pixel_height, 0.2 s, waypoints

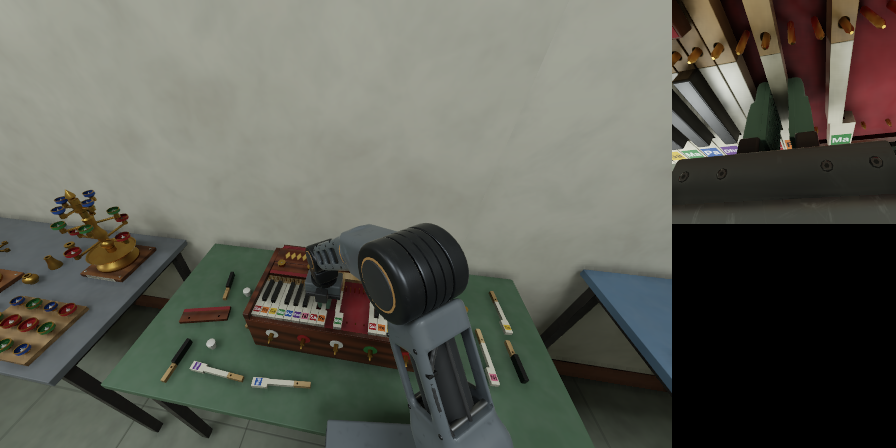R -32 626 431, 0 100 0, 99 0 -17, 11. Base. Camera 792, 0 62 79, 100 0 0

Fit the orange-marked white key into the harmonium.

R324300166500501500506 B501500500
